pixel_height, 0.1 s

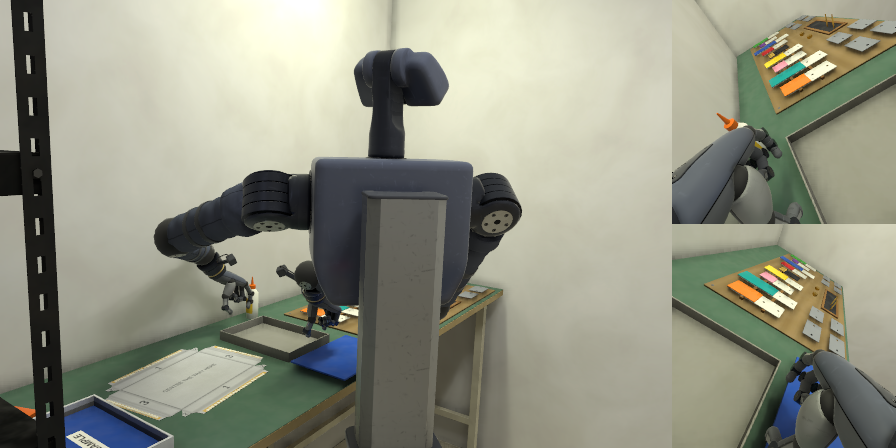R -40 520 1423, -14 99 9, 57 0 82, 39, tips 15 9 115, 15 84 117, 6 43 75, -10 40 66, -22 39 60. L -283 517 1590, 14 99 -10, -58 0 -82, 39, tips 15 -9 115, 15 -84 116, 6 -43 75, -10 -40 67, -22 -39 60. Base. Camera 583, 0 15 99, 100 -3 0

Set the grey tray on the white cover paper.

R314334056500500499499t500500500m500500500r500500501l500500500 L238312056500501500501t500501500i500500501m500500500r500500501l500500500 B500500500
